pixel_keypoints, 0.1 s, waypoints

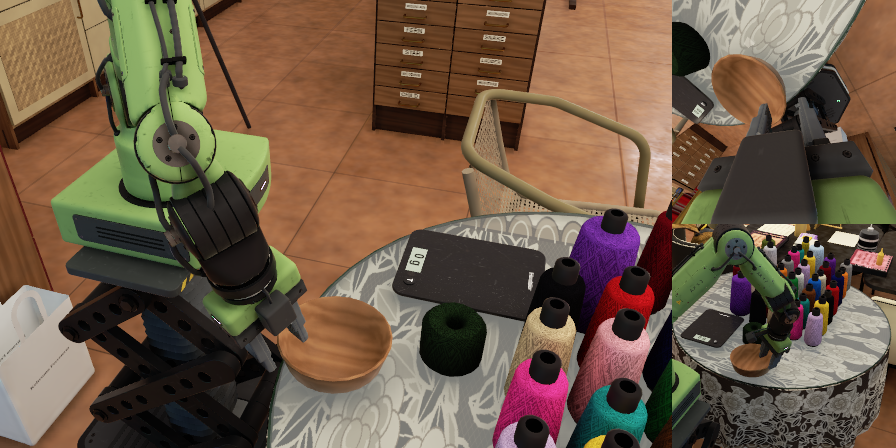R -65 140 719, 21 67 71, -71 61 -36, 40. Camera 636, 0 -81 -59

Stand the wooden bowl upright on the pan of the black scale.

R413588505463655504426706504
